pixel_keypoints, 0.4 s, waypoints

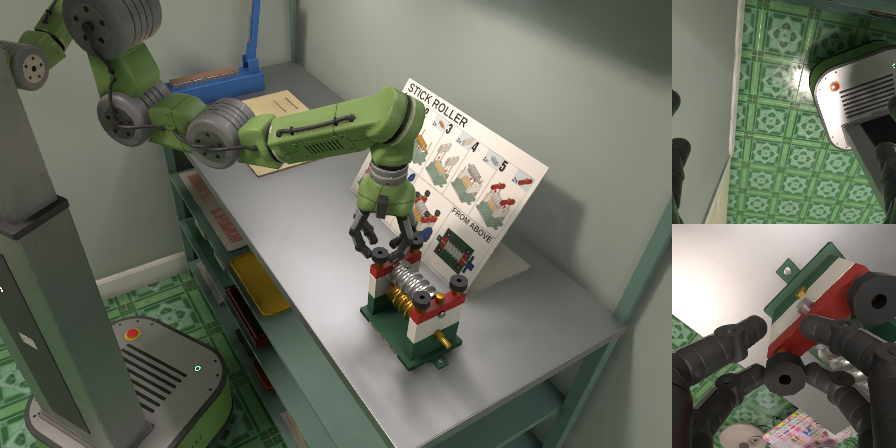R 81 39 979, -2 77 63, 97 17 -18, 20, tips 19 -18 146, 18 18 146, -18 20 147, -18 -20 147. L -595 -400 1496, -2 77 63, 62 50 -60, 126, tips 18 74 147, 18 -74 147, -18 -74 147, -18 74 147. Base. Camera 809, 2 -77 -63

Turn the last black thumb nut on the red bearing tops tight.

R558454491547528501557546483t500500500i500500500m500487496r500512496 L268211500 B500500500
